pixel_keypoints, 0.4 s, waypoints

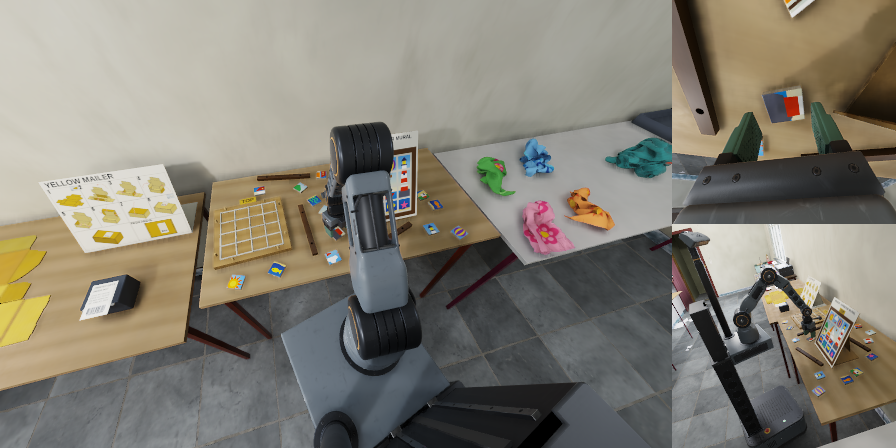R 3 15 878, 0 60 80, 78 -50 37, 62. Base. Camera 753, 0 -60 -80

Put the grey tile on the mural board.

R500479526492516524508500523 B500500500
